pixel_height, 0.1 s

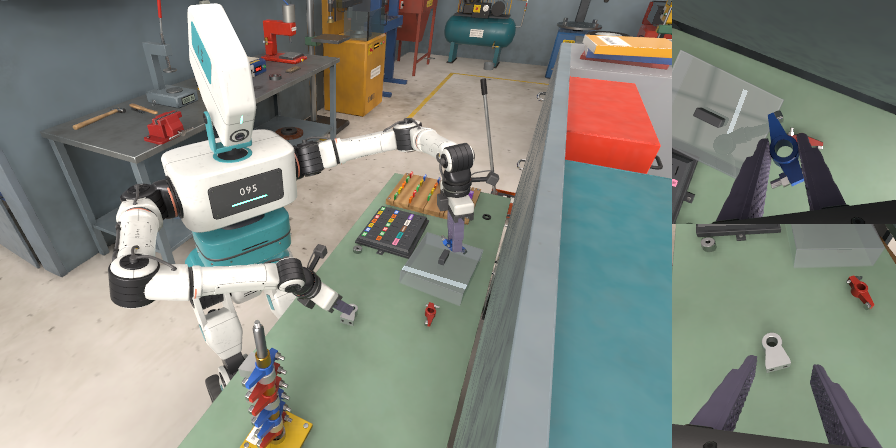R 6 793 750, 42 80 44, 71 1 -70, 62. L 323 666 850, 15 99 1, 6 1 -100, 31. Base. Camera 917, 0 58 82, 100 0 0

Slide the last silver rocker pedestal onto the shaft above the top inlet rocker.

R345300096498474500500 L444247264500527503470 B500500500
